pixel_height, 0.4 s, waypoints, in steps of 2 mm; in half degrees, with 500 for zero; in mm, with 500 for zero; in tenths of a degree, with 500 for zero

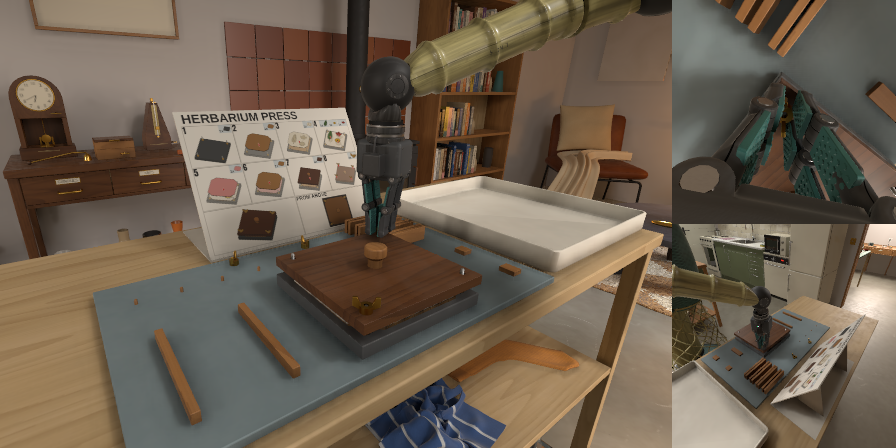R 83 232 648, 0 100 0, 84 0 -54, 11. Base. Camera 1140, 0 34 94, 100 -1 0

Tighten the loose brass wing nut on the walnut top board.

R380222454500565500489 B500500500
